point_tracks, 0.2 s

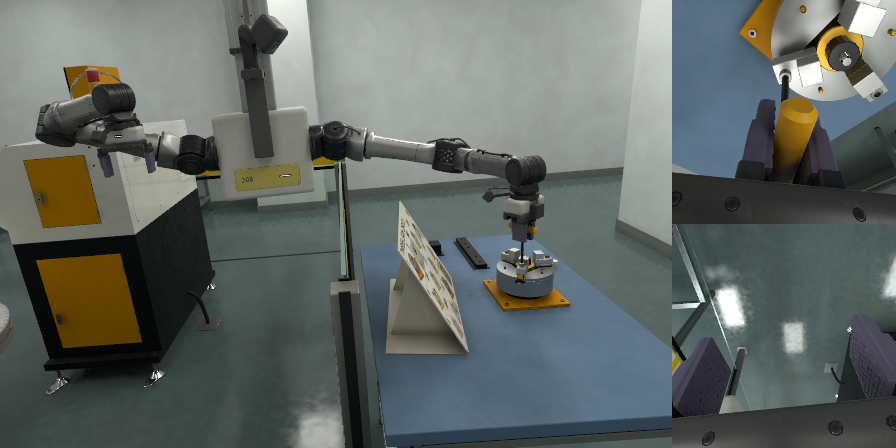R -522 -138 1138, 9 95 30, -99 12 -8, 94. L 493 30 1183, 9 95 30, 85 -23 48, 17. Base. Camera 628, -9 -95 -30
0: (118.1, 120.4, 1.102)
1: (152.1, 166.3, 1.142)
2: (105.9, 171.0, 1.133)
10: (523.6, 190.2, 1.147)
11: (526.4, 232.8, 1.192)
12: (517.4, 236.2, 1.174)
base: (0.000, 0.000, 0.000)

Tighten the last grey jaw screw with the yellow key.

0: (118.2, 120.4, 1.102)
1: (152.1, 166.2, 1.142)
2: (105.9, 171.0, 1.133)
10: (523.7, 187.9, 1.146)
11: (525.5, 231.1, 1.187)
12: (518.4, 233.5, 1.175)
